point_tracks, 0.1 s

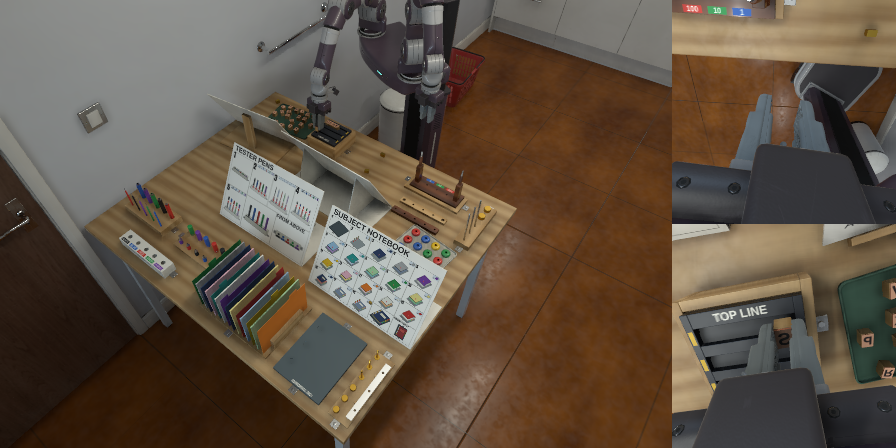R -75 -421 2055, -5 72 69, -78 -46 42, 15. L 341 -403 1813, 4 63 77, -70 -54 48, 23. Base. Camera 1420, -3 -64 -77
0: (318.2, 99.1, 1.972)
1: (320.5, 125.9, 2.047)
2: (314.2, 122.8, 2.062)
10: (429.2, 88.8, 1.721)
11: (421.3, 113.4, 1.824)
12: (430.3, 118.3, 1.803)
base: (0.000, 0.000, 0.000)

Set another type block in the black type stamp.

0: (318.2, 100.0, 1.976)
1: (320.1, 126.5, 2.053)
2: (314.8, 123.9, 2.065)
10: (429.2, 88.8, 1.721)
11: (421.2, 113.4, 1.824)
12: (430.3, 118.3, 1.803)
